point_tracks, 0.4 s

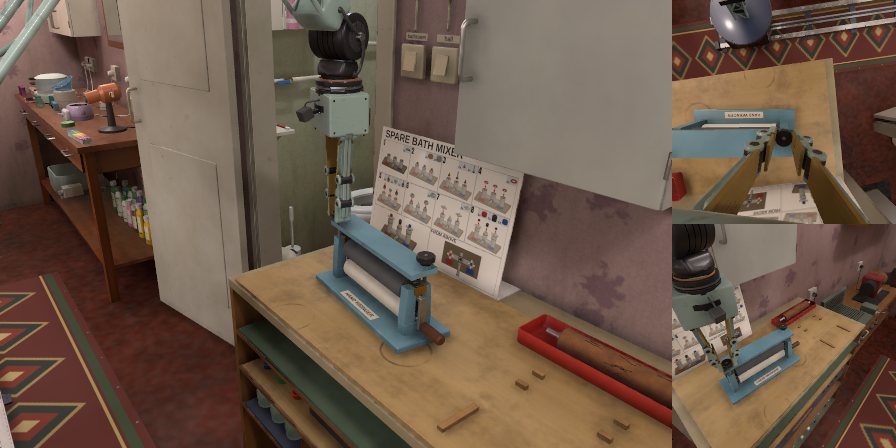R 7 -35 1139, 1 92 39, -34 -36 87, 30. Base. Camera 591, 0 -92 -38
0: (338.0, 150.3, 1.093)
1: (342.4, 210.4, 1.118)
2: (334.1, 202.5, 1.161)
base: (0.000, 0.000, 0.000)

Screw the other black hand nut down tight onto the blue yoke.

0: (338.0, 150.3, 1.093)
1: (337.0, 208.1, 1.130)
2: (339.4, 204.8, 1.148)
